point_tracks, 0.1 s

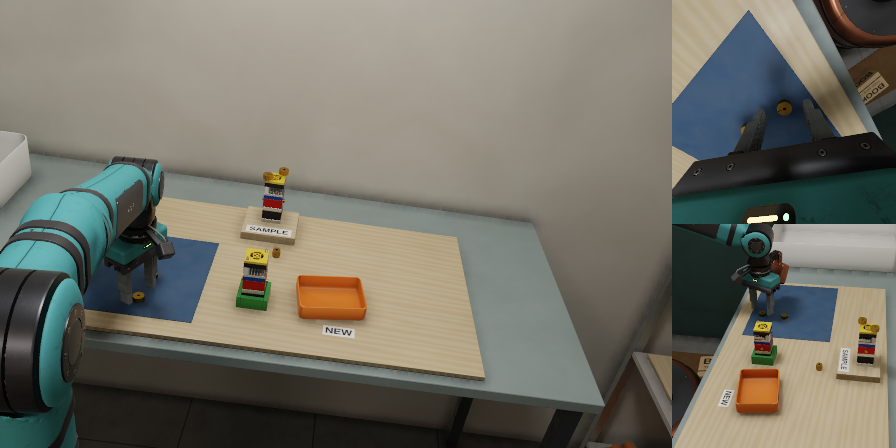R -364 118 1201, -13 84 53, -47 42 -77, 51. Camera 1652, 13 -84 -53
0: (135.5, 233.4, 1.137)
1: (150.9, 277.9, 1.229)
2: (123.6, 297.0, 1.174)

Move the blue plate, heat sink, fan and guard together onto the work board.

0: (150.4, 209.3, 1.117)
1: (165.4, 255.0, 1.212)
2: (137.2, 276.5, 1.150)
